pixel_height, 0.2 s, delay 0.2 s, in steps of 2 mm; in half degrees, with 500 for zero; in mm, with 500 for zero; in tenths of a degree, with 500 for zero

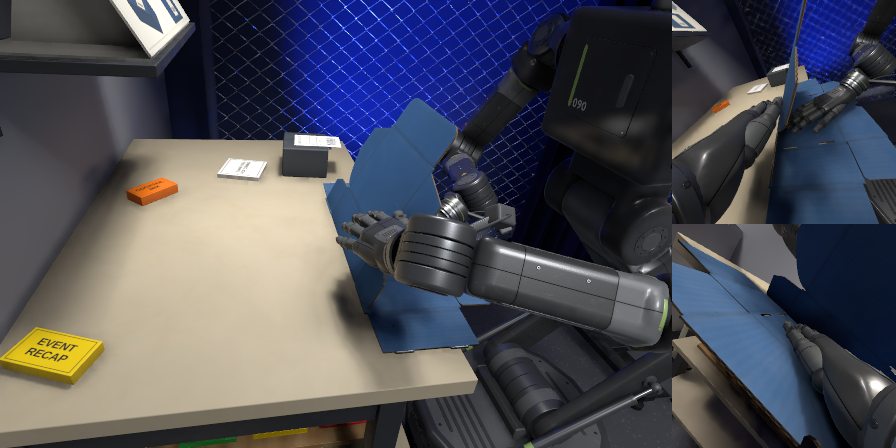R 164 487 662, -36 91 -22, -78 -42 -47, 30, tips 56 104 75, 27 144 96, 4 154 101, -18 145 97, -40 122 86. L 119 374 515, 20 90 38, 46 26 -85, 28, tips 54 -105 73, 27 -143 97, 5 -153 102, -18 -145 97, -39 -121 88. Base. Camera 1234, 4 50 86, 100 -8 0

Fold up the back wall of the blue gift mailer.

R400277366504500493485t501500500i500492509m500491510r501493507l500499501 L430282415507500485502t507503501i501500500r500500500l499498497 B500500500
